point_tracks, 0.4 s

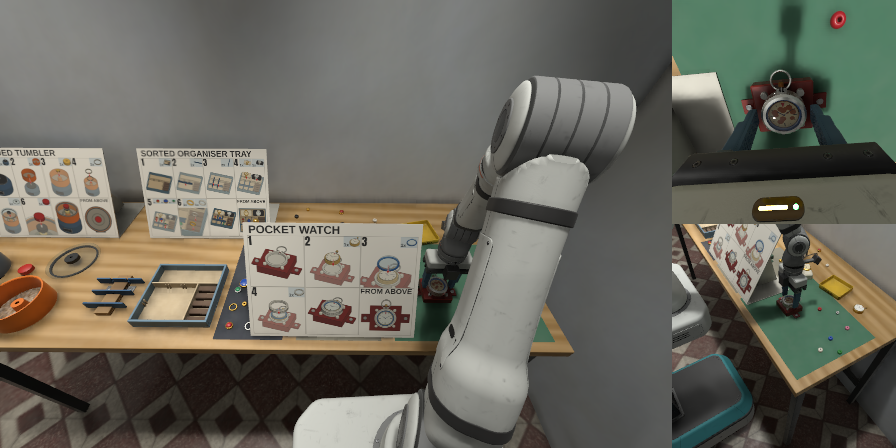R 288 167 793, 0 73 69, 100 1 -1, 64. Base. Camera 716, 0 -72 -69
0: (449.2, 254.5, 0.710)
1: (422.1, 281.8, 0.793)
2: (452.1, 282.3, 0.793)
base: (0.000, 0.000, 0.000)

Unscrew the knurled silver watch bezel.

0: (449.4, 254.4, 0.710)
1: (421.9, 279.1, 0.799)
2: (452.8, 284.8, 0.786)
